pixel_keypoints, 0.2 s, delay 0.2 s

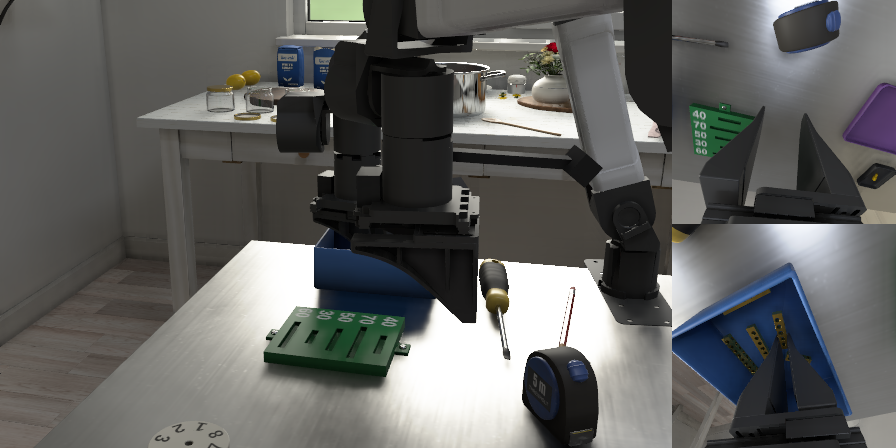R 68 54 953, 2 95 32, -46 29 -84, 8. L 114 64 658, 4 95 32, -18 33 -93, 40. Camera 375, 0 -95 -32

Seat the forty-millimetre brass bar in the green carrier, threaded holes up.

R549362471553509461545514467 L631403460611618507622577478
